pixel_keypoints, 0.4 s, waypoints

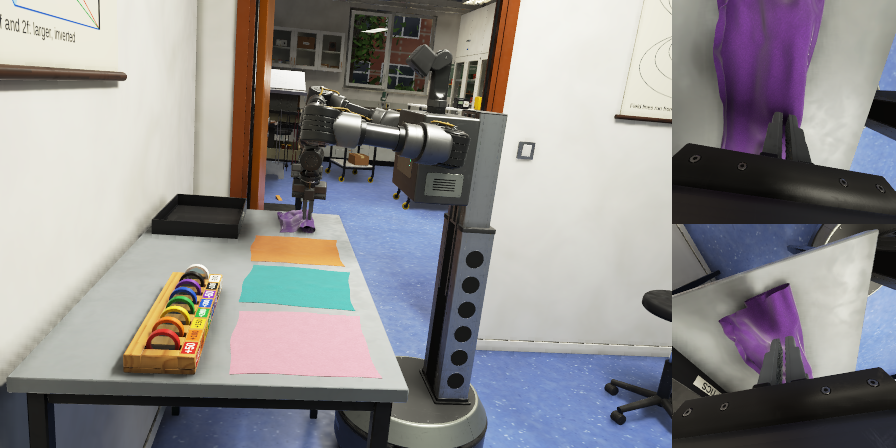R -111 -91 1923, -7 100 2, 100 7 6, 6. L -97 -28 1806, -10 88 46, 99 8 7, 6. Base. Camera 464, 9 -97 -25

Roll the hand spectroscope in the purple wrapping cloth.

R471411500463460500473461500 L474438500477487500466486500 B500500500
